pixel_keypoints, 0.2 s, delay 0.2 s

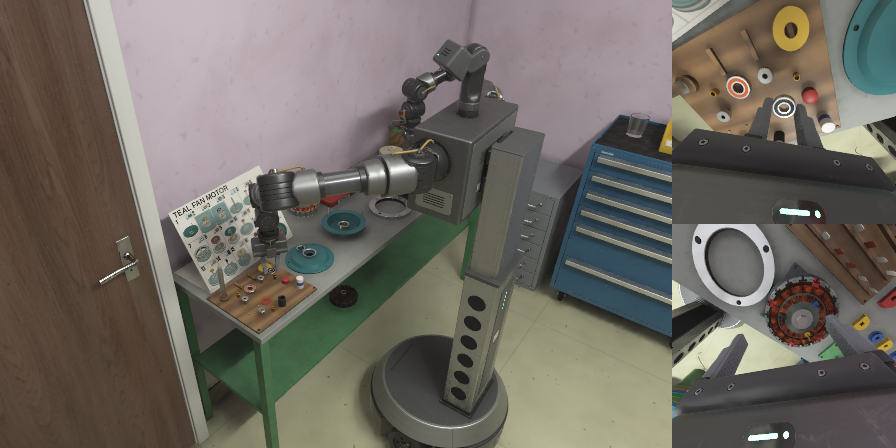R 308 -284 2135, 0 84 55, -18 -54 82, 110. L -215 148 1684, 0 84 55, 96 -15 23, 31. Base. Camera 1121, 0 -84 -55

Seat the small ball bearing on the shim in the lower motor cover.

R574358500 L449494532457536530446539531 B500500500
